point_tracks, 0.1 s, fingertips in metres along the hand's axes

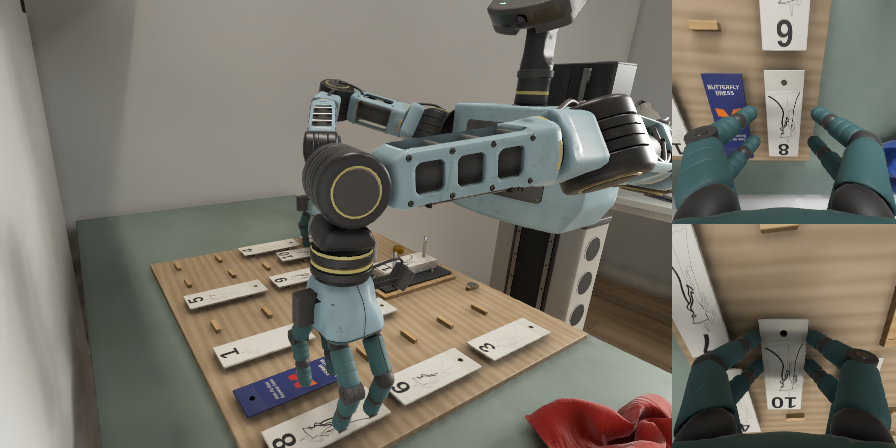R -35 53 900, -2 95 31, 47 28 -84, 44, tips 19 -30 131, 19 30 131, -19 30 131, -19 -30 131. L 1 174 429, -3 95 31, 54 28 -80, 55, tips 19 36 131, 19 -36 131, -19 -35 131, -19 36 131. Base. Camera 357, 3 -95 -31
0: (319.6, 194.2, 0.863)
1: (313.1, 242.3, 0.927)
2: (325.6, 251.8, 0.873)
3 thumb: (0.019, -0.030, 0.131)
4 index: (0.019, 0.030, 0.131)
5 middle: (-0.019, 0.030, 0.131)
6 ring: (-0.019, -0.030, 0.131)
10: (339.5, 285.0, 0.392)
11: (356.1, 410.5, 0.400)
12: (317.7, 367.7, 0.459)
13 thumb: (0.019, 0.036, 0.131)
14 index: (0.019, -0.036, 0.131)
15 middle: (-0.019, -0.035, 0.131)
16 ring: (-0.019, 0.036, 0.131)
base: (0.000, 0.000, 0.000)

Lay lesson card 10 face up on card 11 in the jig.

0: (323.7, 182.9, 0.852)
1: (318.2, 233.4, 0.909)
2: (328.3, 240.3, 0.868)
3 thumb: (0.019, -0.026, 0.130)
4 index: (0.019, 0.022, 0.129)
5 middle: (-0.019, 0.023, 0.130)
6 ring: (-0.019, -0.023, 0.130)
10: (339.7, 284.8, 0.392)
11: (356.4, 410.4, 0.399)
12: (317.7, 367.5, 0.459)
15 middle: (-0.019, -0.036, 0.131)
